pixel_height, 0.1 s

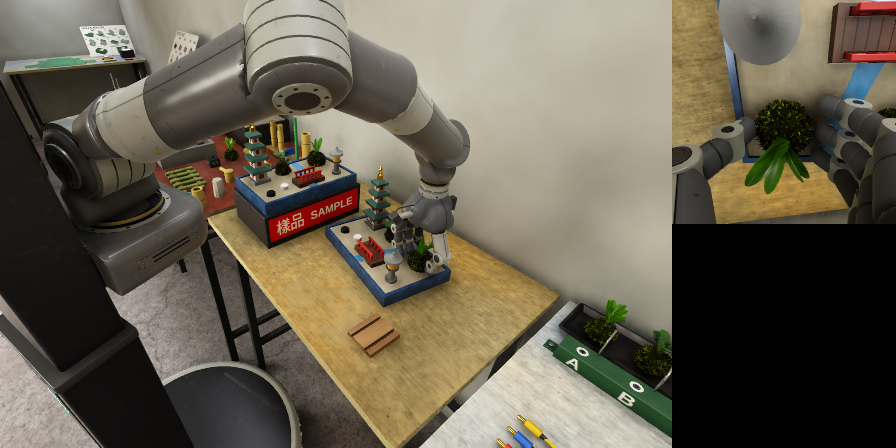R 203 524 630, 0 100 0, -39 -1 92, 59, tips 0 -40 175, 30 41 178, 0 42 178, -30 41 178. Base. Camera 581, 0 56 83, 100 0 0

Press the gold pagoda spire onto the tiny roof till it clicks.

R420256057500500500509t500492500i500501500m500500500r500502500 B500500500
